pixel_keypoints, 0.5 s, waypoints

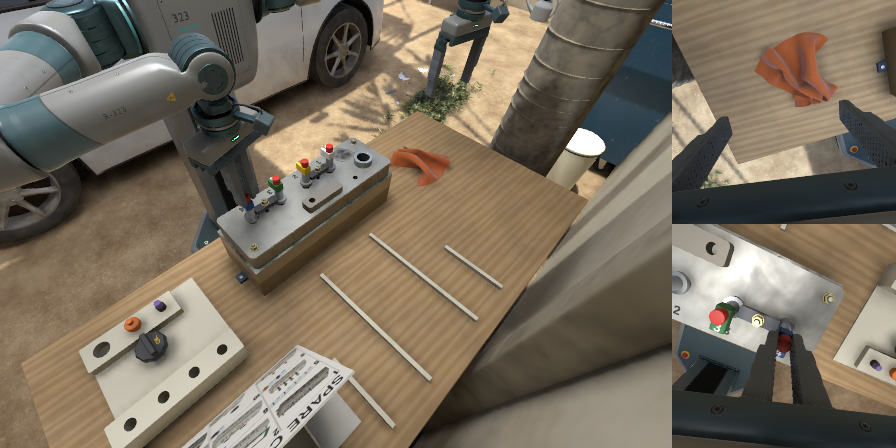R -184 -56 635, 0 61 79, -51 68 -53, 16. L 308 -383 860, -1 61 79, -83 43 -35, 128. Base. Camera 1482, 1 -61 -79

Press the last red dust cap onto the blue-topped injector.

R395396519413459509407469523 L625220500 B500500500
